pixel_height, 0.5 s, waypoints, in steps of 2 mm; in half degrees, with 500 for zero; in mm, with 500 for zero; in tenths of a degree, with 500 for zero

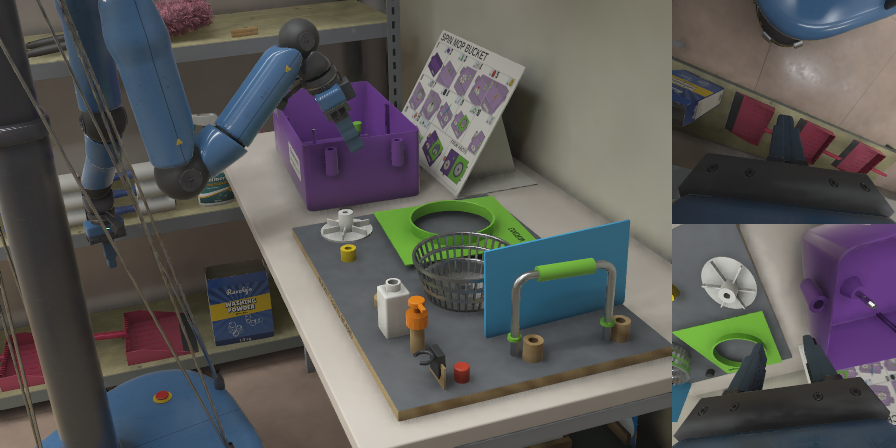R 1 511 1467, 39 91 12, -19 -5 98, 52. L -652 954 1857, 0 100 0, -87 0 -50, 0. Base. Camera 1487, -2 43 90, 100 6 0

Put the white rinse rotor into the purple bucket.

R344190451492504518500 L110261267 B500500500
